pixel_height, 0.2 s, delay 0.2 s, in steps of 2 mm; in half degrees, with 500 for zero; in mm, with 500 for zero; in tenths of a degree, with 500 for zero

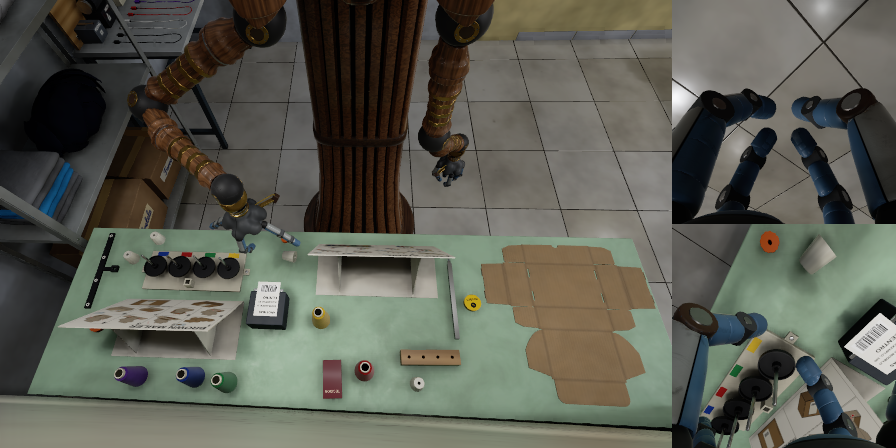R -318 1040 505, 0 100 0, -24 0 -97, 49, tips 0 -36 178, 146 0 158, 0 32 178, -145 0 158. L 487 1550 1059, 0 100 0, -100 0 6, 30, tips 0 24 178, 25 0 179, 0 -25 179, -25 0 179. Base. Camera 1975, -4 89 46, 100 5 0

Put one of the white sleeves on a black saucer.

R256237461500500500497t500503500i500500501m500501500r499500499 L444178213500500500501t500501500i500500500r500500500 B500500500
